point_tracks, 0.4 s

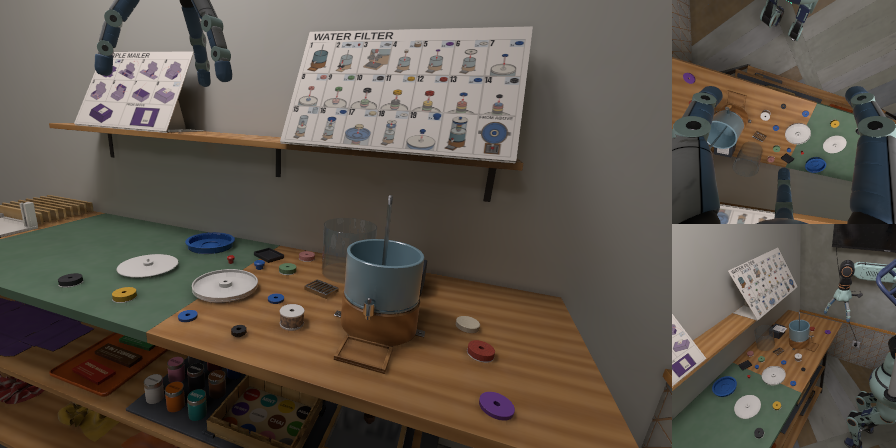R -201 -196 458, -5 95 29, -85 -20 49, 142, tips 0 -82 147, 71 41 147, -71 41 147. Base. Camera 484, 5 -96 -29
0: (170.7, -39.7, 0.423)
1: (221.9, 68.9, 0.418)
2: (141.7, 70.7, 0.498)
3: (0.000, -0.082, 0.147)
4: (0.071, 0.041, 0.147)
5: (-0.071, 0.041, 0.147)
base: (0.000, 0.000, 0.000)

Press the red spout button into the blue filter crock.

0: (170.8, -38.6, 0.425)
1: (221.8, 69.4, 0.419)
2: (141.9, 71.2, 0.500)
base: (0.019, 0.045, 0.024)
